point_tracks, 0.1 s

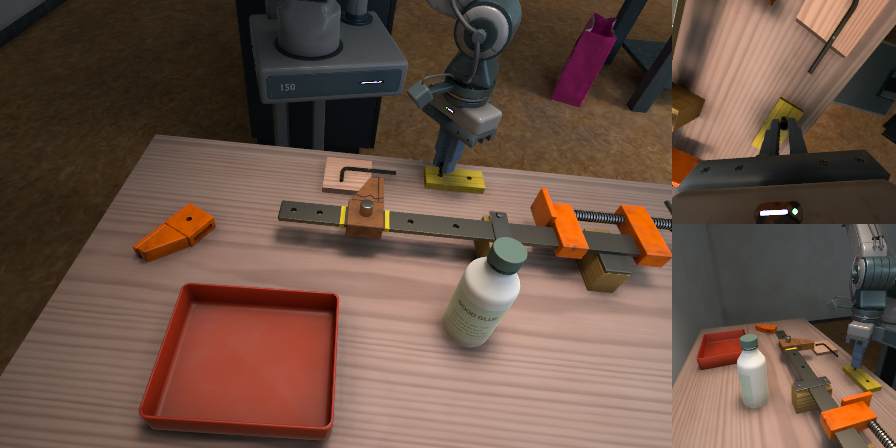R 182 -104 688, -5 67 74, -53 -65 55, 12. Camera 475, 5 -67 -74
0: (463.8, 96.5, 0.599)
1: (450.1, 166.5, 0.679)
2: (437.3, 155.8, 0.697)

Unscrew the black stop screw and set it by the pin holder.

0: (463.4, 98.2, 0.600)
1: (449.0, 167.2, 0.681)
2: (437.7, 157.8, 0.697)
